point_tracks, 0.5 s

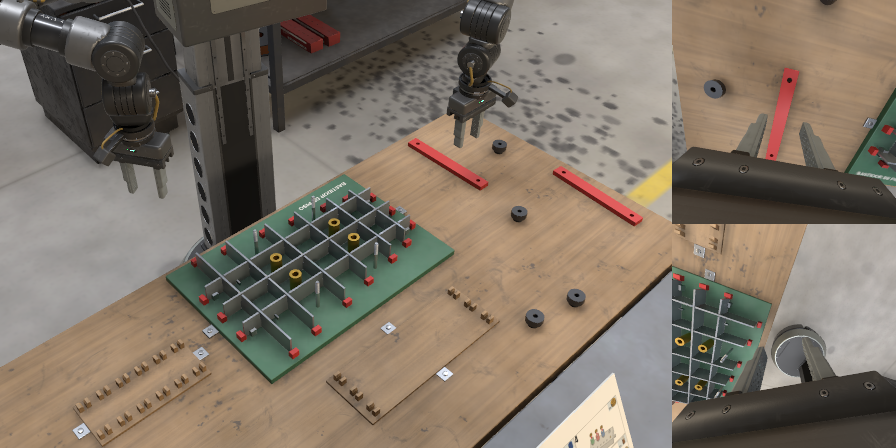R -355 -68 1429, 0 73 68, -97 -17 18, 50. L 296 -197 1715, 0 73 68, -74 45 -49, 46. Base. Camera 1124, 1 -74 -68
0: (135.4, 135.2, 1.347)
1: (163.8, 190.0, 1.423)
2: (129.4, 184.1, 1.435)
10: (472.7, 90.3, 1.633)
11: (456.3, 141.5, 1.698)
12: (475.6, 130.0, 1.731)
base: (0.000, 0.000, 0.000)

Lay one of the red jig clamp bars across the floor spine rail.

0: (135.2, 135.4, 1.347)
1: (163.6, 190.2, 1.423)
2: (129.2, 184.3, 1.435)
10: (453.6, 111.4, 1.708)
11: (438.5, 159.7, 1.773)
12: (457.3, 148.3, 1.806)
